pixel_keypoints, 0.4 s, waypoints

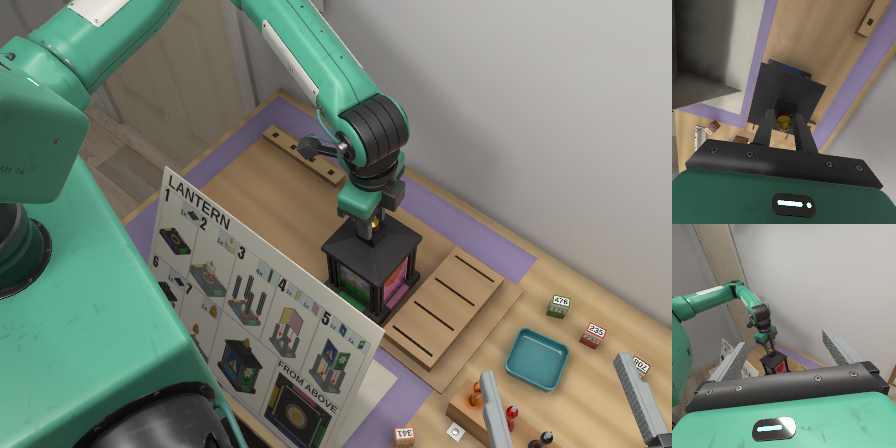R 193 135 572, -11 -79 60, 99 -13 1, 110. L 53 -3 986, 4 54 84, 51 -74 44, 29. Camera 1035, -5 -54 -84

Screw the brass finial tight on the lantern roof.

R768901500646743500792714500 L535424500529477502541514498
